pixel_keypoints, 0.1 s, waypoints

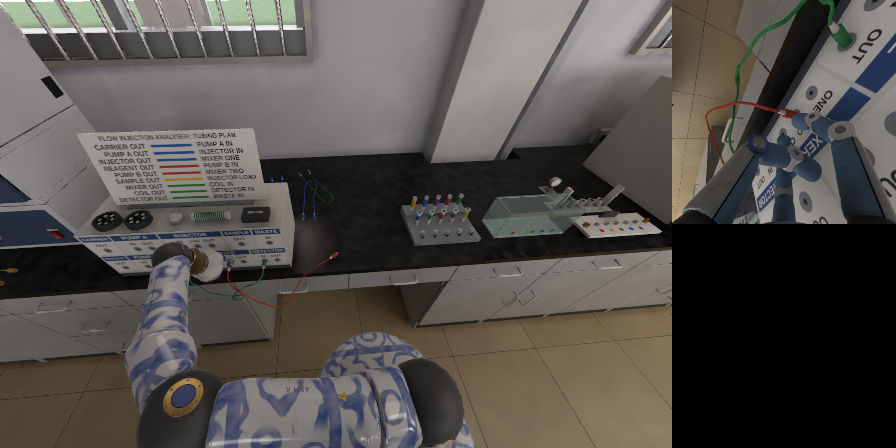R -364 140 763, -2 25 97, -4 -97 25, 28, tips 0 29 102, 17 9 146, -16 9 147. Base. Head -5 47. Camera 749, 0 -68 -73

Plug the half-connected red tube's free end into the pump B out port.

R368555489387567494388554487t500488515i486492486m514492486 B500500500 E497500
